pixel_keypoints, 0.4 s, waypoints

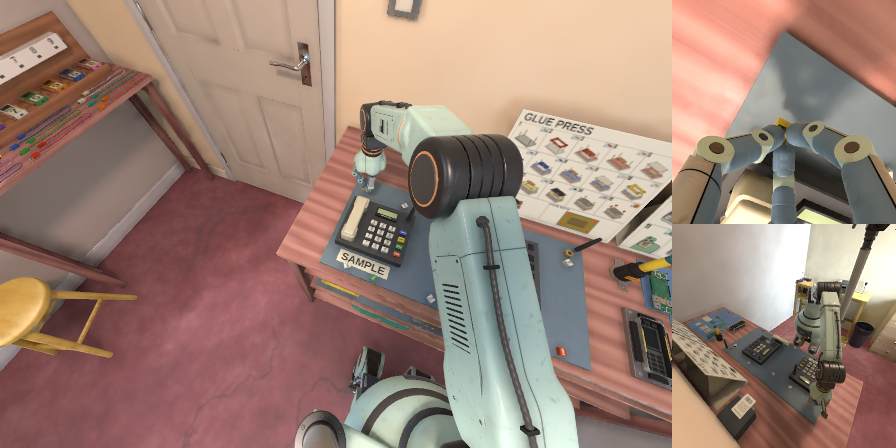R 101 -135 809, 0 49 87, 93 31 -17, 6, tips 0 -9 147, 10 5 147, -12 7 148. Base. Camera 1508, 0 -48 -88

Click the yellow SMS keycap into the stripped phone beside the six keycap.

R562399425551439434557441436t500509495i488493493m513492493 B500500500
